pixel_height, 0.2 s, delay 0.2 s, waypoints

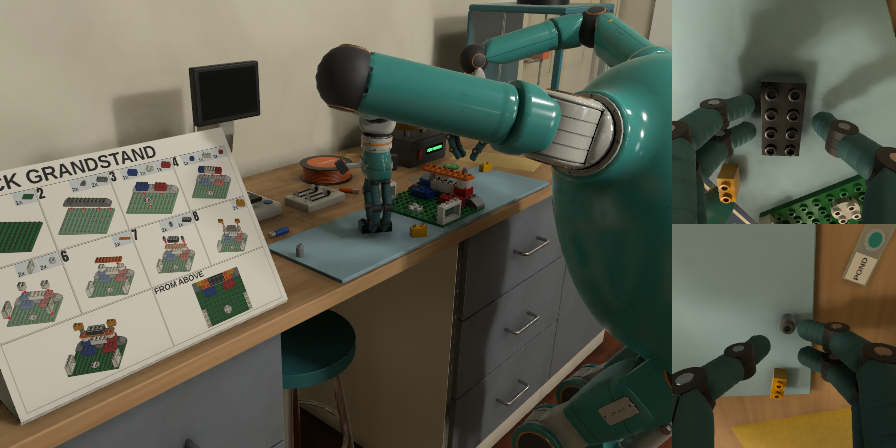R 334 423 1550, 0 100 0, -72 0 69, 20, tips 0 -19 146, 12 18 147, -12 18 147. L 77 461 1188, -1 100 1, -21 -1 98, 43, tips 0 30 146, 12 -30 146, -12 -29 147. Base. Camera 494, 0 37 93, 100 0 0

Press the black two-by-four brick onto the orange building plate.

R466153070500500500499t500500500i500500500m500500501 L373218032500500500501t500501500i500500500m500499500 B500500500
